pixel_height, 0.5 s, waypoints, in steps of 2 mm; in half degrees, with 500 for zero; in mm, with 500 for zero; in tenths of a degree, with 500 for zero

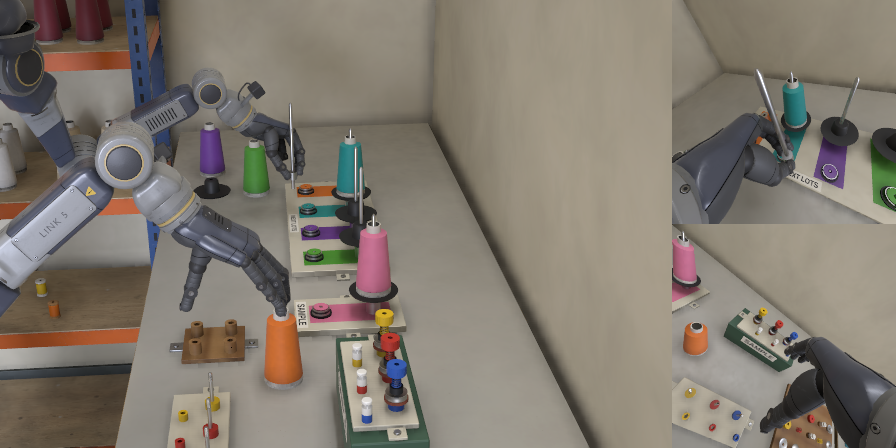R -138 606 1103, 0 100 0, 100 0 7, 96, tips 15 -12 123, 21 106 124, 4 106 125, -13 107 122, -28 104 102. L -100 736 1878, 32 89 -33, -69 -2 -72, 10, tips 16 -34 124, 24 -59 125, 7 -60 125, -10 -43 55, -22 -42 51. Base. Camera 1693, -1 41 91, 100 1 0

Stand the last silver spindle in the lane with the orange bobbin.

R232300543t500500500 L333163464502488501490t503483494i498509496m499508496r500500500l500500500 B500500500
